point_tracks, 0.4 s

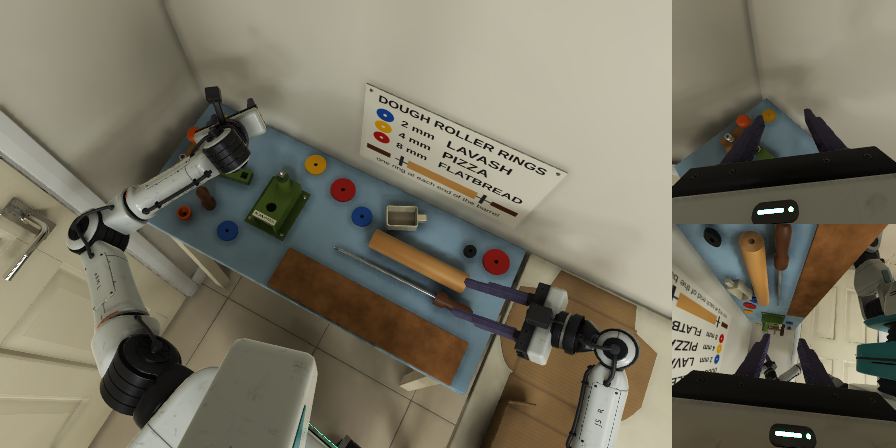R 247 142 934, -78 -22 58, -46 83 -31, 52. L -221 -240 1059, -14 -45 88, 92 -39 -5, 75. Base. Camera 1130, 0 -35 -94
0: (528.5, 318.4, 0.864)
1: (471.7, 281.3, 0.945)
2: (457.4, 314.3, 0.923)
10: (230.2, 127.3, 0.954)
11: (252.7, 103.0, 1.057)
12: (212.8, 120.6, 1.062)
base: (0.000, 0.000, 0.000)

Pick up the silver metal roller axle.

0: (516.9, 315.4, 0.918)
1: (465.4, 284.4, 1.006)
2: (453.1, 311.6, 0.987)
10: (243.8, 128.5, 1.053)
11: (248.5, 107.1, 1.160)
12: (214.5, 128.5, 1.147)
